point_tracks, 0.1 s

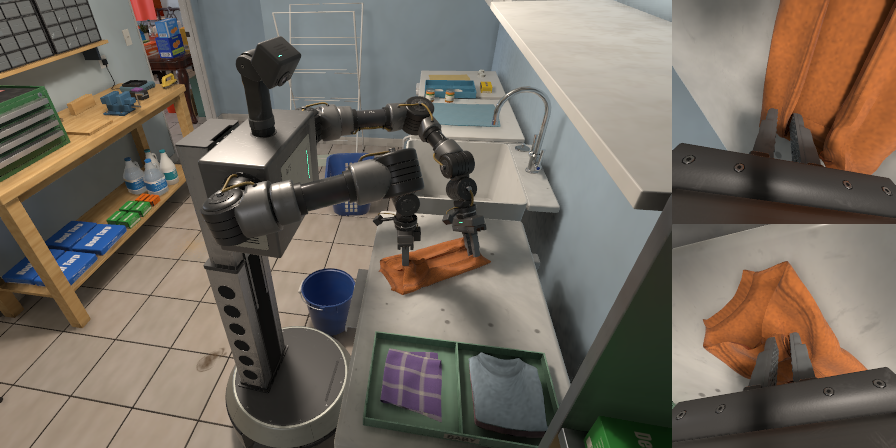R 218 112 1242, 9 86 49, 14 -50 85, 16. L 440 91 1268, 23 96 13, -31 -5 95, 17. Base. Camera 1713, -4 -81 -58
0: (404.4, 225.6, 1.183)
1: (404.5, 262.0, 1.227)
2: (404.4, 255.3, 1.258)
10: (465.5, 215.2, 1.253)
11: (468.9, 250.8, 1.286)
12: (476.3, 252.2, 1.251)
base: (0.000, 0.000, 0.000)

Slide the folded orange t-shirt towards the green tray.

0: (404.3, 225.0, 1.185)
1: (403.6, 260.8, 1.232)
2: (403.6, 253.9, 1.263)
10: (464.6, 214.0, 1.256)
11: (467.3, 249.3, 1.292)
12: (474.7, 250.9, 1.257)
